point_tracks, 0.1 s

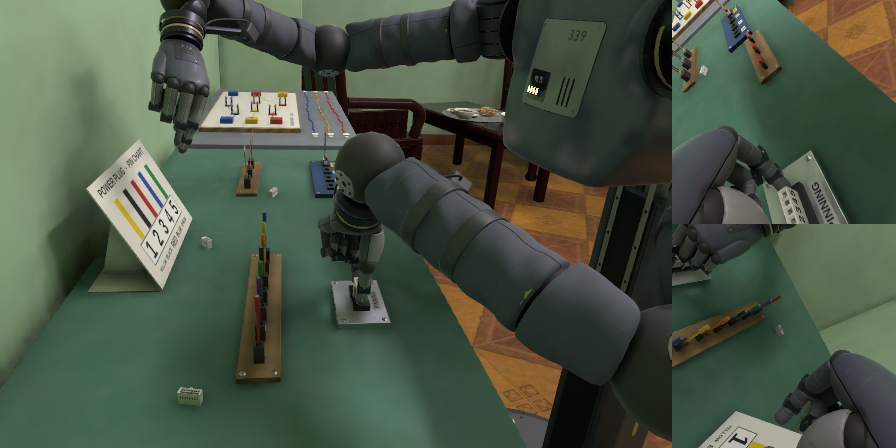R -223 -121 744, -27 92 28, 41 37 -83, 10, tips 15 29 125, 15 64 126, 6 44 74, -10 40 66, -21 39 60. L 31 81 698, -4 92 39, 10 39 -91, 25, tips 15 -19 125, 15 -71 126, 6 -45 63, -10 -42 56, -22 -42 51. Base. Camera 383, 3 -92 -39
0: (196.8, 54.9, 0.710)
1: (179.2, 136.6, 0.756)
2: (182.5, 141.6, 0.731)
3: (0.015, 0.029, 0.125)
4: (0.015, 0.064, 0.126)
5: (0.006, 0.044, 0.074)
6: (-0.010, 0.040, 0.066)
7: (-0.021, 0.039, 0.060)
10: (363.7, 199.8, 0.651)
11: (360.4, 291.2, 0.677)
12: (355.7, 274.6, 0.718)
13: (0.015, -0.019, 0.125)
14: (0.015, -0.071, 0.126)
15: (0.006, -0.045, 0.063)
16: (-0.010, -0.042, 0.056)
17: (-0.022, -0.042, 0.051)
base: (0.000, 0.000, 0.000)

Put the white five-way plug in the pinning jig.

0: (196.7, 55.0, 0.710)
1: (179.1, 136.6, 0.756)
2: (182.4, 141.6, 0.731)
4: (0.015, 0.065, 0.126)
5: (0.006, 0.043, 0.074)
6: (-0.010, 0.040, 0.067)
10: (363.4, 200.5, 0.651)
11: (360.4, 292.4, 0.676)
12: (355.4, 274.7, 0.720)
13: (0.015, -0.016, 0.125)
14: (0.015, -0.074, 0.126)
15: (0.006, -0.045, 0.062)
16: (-0.010, -0.043, 0.056)
17: (-0.021, -0.041, 0.051)
